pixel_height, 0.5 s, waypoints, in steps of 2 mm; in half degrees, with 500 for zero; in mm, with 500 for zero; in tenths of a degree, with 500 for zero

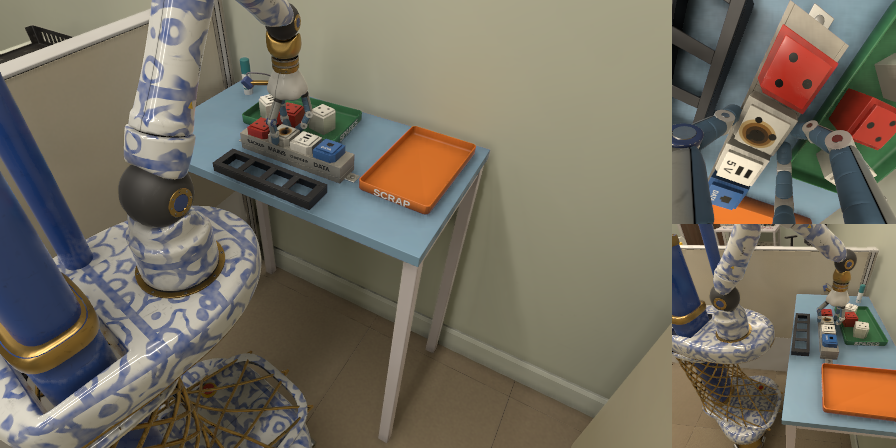R -110 588 990, 0 100 1, 52 -1 86, 46, tips 0 -60 146, 14 8 147, -15 9 147. Base. Camera 1527, 0 67 74, 100 0 0

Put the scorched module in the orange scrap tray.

R290126470500499500481t500504500i491495500m502499500 B500500500
